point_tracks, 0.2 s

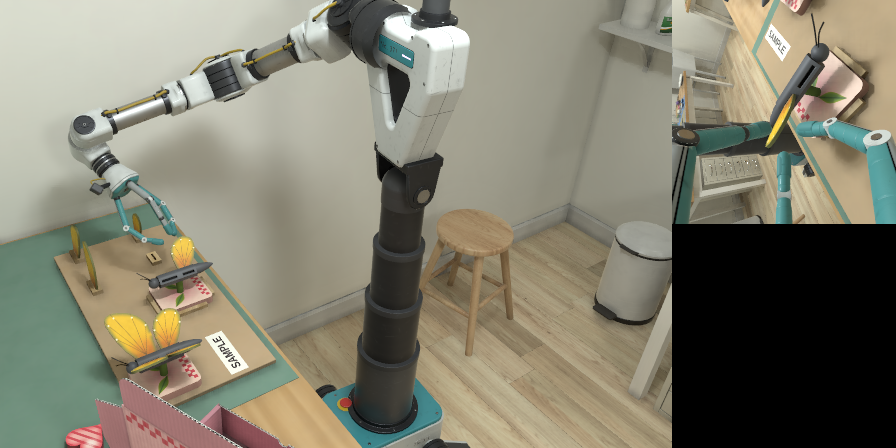R -399 24 1548, 67 74 -4, -38 39 84, 30, tips 0 -21 199, 18 11 199, -18 11 200. Base. Camera 1027, 4 -83 -55
0: (132.5, 195.7, 1.552)
1: (167.7, 229.4, 1.527)
2: (164.2, 237.3, 1.569)
3: (0.000, -0.021, 0.199)
4: (0.018, 0.011, 0.199)
5: (-0.018, 0.011, 0.200)
base: (0.000, 0.000, 0.000)

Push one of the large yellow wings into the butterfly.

0: (119.9, 191.5, 1.530)
1: (158.8, 226.1, 1.524)
2: (151.8, 233.5, 1.562)
5: (-0.018, 0.011, 0.199)
